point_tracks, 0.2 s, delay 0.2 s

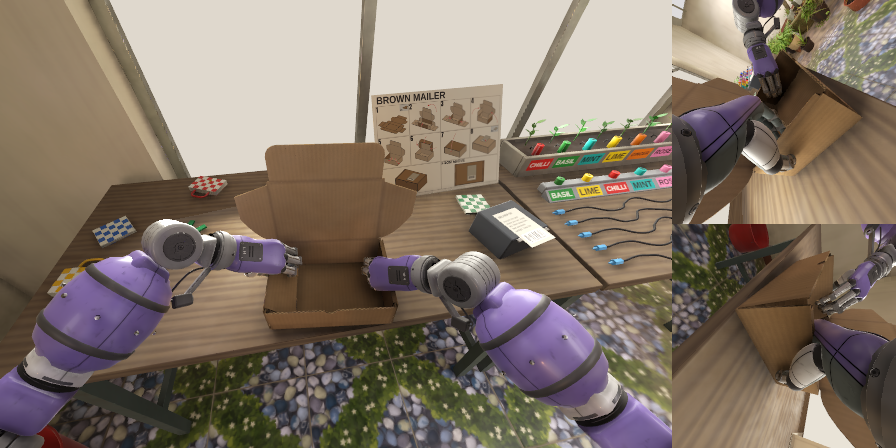R 107 109 603, 4 1 100, -100 8 4, 4, tips 15 40 123, 21 58 124, 5 59 124, -12 58 122. L -125 102 567, 7 36 93, -99 10 4, 32, tips 15 -26 123, 21 -72 125, 4 -73 125, -12 -69 121. Base. Head -1 45. Camera 531, 0 -71 -71
0: (390.9, 282.0, 0.483)
1: (387.2, 270.6, 0.602)
2: (376.6, 271.3, 0.603)
3: (0.015, 0.040, 0.123)
4: (0.021, 0.058, 0.124)
5: (0.005, 0.059, 0.124)
6: (-0.012, 0.058, 0.122)
10: (257.5, 257.4, 0.456)
11: (264.9, 271.8, 0.568)
12: (288.7, 269.6, 0.566)
13: (0.015, -0.026, 0.123)
14: (0.021, -0.072, 0.125)
15: (0.004, -0.073, 0.125)
16: (-0.012, -0.069, 0.121)
base: (0.000, 0.000, 0.000)
head: (-0.010, 0.783)

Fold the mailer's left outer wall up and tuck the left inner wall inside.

0: (390.9, 284.4, 0.488)
1: (386.1, 271.8, 0.607)
2: (377.4, 272.4, 0.608)
3: (0.018, 0.065, 0.111)
4: (0.020, 0.044, 0.119)
5: (0.004, 0.052, 0.122)
6: (-0.012, 0.055, 0.120)
10: (262.6, 268.9, 0.464)
11: (269.1, 272.4, 0.580)
12: (283.5, 271.8, 0.581)
13: (0.015, -0.033, 0.122)
14: (0.021, -0.066, 0.125)
15: (0.004, -0.070, 0.125)
